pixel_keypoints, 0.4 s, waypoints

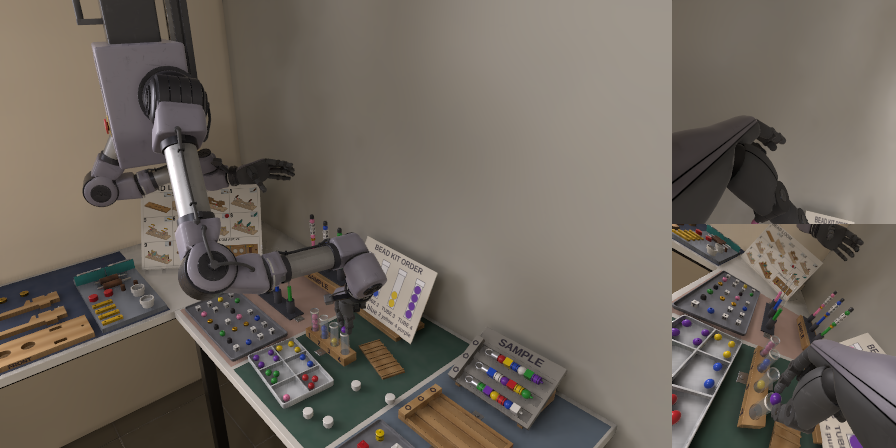R 24 248 1156, 4 91 41, -29 -38 88, 5, tips 13 32 125, 22 59 126, 5 45 64, -12 42 56, -27 39 51. L -181 -142 1454, 76 43 -49, -64 62 -45, 96, tips 15 12 123, 26 -105 124, 5 -106 125, -16 -106 121, -40 -102 103. Base. Camera 1560, -3 -91 -41

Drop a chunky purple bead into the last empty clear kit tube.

R507587500510655497506644503t500496500i500504500m500500500r500500500l500500500 L414409500t500500500r500500500 B500500500
